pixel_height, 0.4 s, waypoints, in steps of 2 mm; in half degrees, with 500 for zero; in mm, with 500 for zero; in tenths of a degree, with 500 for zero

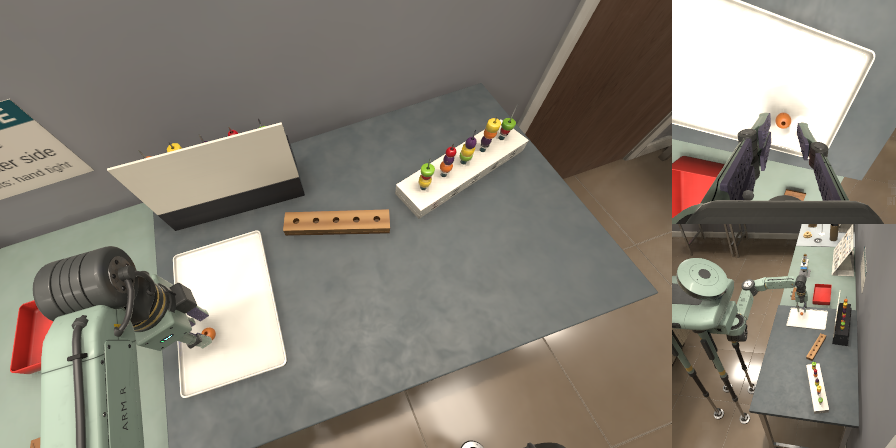R -293 563 113, 0 100 0, 55 0 -83, 34. Base. Camera 1486, -8 88 48, 100 10 0

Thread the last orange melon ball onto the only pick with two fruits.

R206332443500500500500 B500500500
